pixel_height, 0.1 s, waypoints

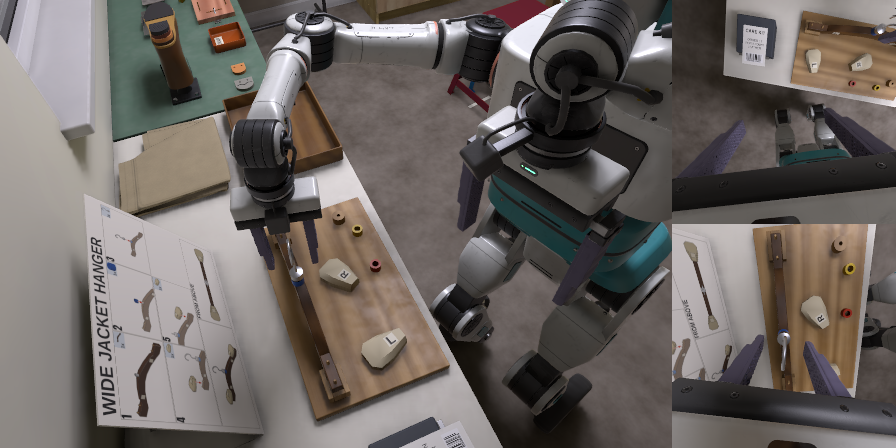R -136 652 466, 0 100 0, 99 0 12, 65. L 165 461 319, 0 100 0, -61 0 79, 128. Base. Camera 820, -7 77 63, 100 9 0

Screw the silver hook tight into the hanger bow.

R291257168500424500500 L512252359 B500500500
